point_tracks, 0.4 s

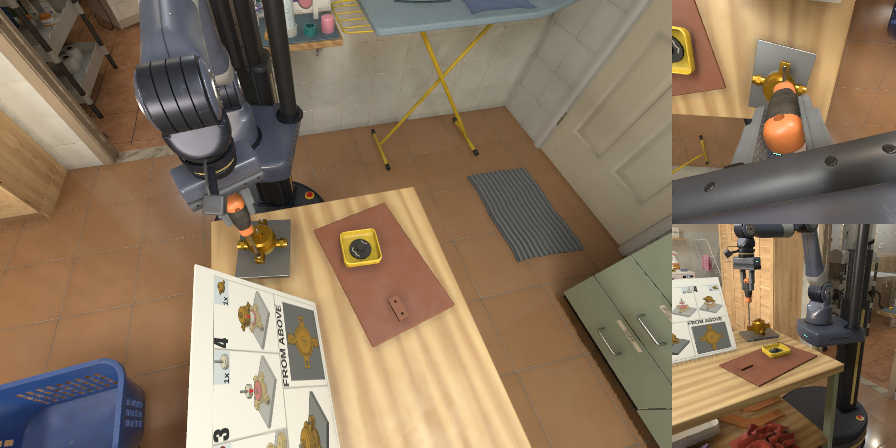R -165 -20 514, 0 52 85, -84 47 -29, 31. Base. Camera 1507, 0 -54 -84
0: (212.9, 162.0, 0.412)
1: (250.9, 204.4, 0.522)
2: (222.7, 218.2, 0.507)
base: (0.000, 0.000, 0.000)

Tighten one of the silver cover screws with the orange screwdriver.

0: (212.1, 158.6, 0.408)
1: (241.8, 199.9, 0.520)
2: (230.0, 219.4, 0.499)
